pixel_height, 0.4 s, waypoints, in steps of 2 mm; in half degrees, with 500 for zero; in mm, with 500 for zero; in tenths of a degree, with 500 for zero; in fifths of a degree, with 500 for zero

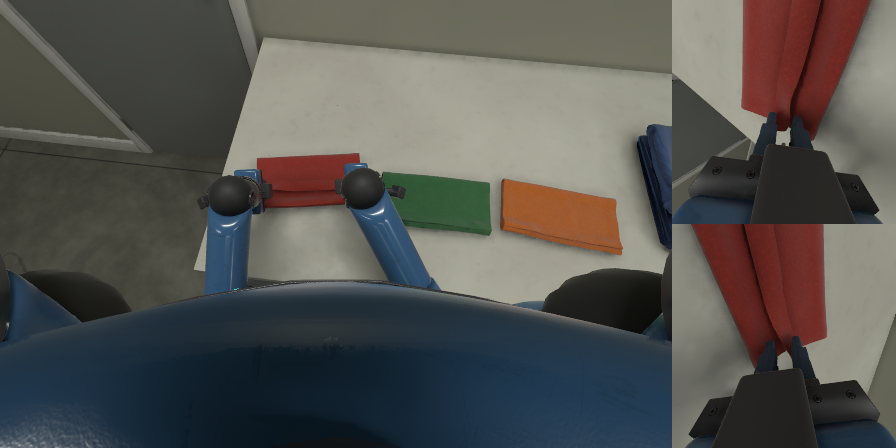R 41 662 364, -3 86 52, -5 -52 85, 23. L -189 662 350, -2 86 52, 4 52 -85, 22. Base. Head 0 69. Camera 1525, 0 93 36, 100 0 0

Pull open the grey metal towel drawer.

R353196439474500498503 L257201439474500499504 B500500500
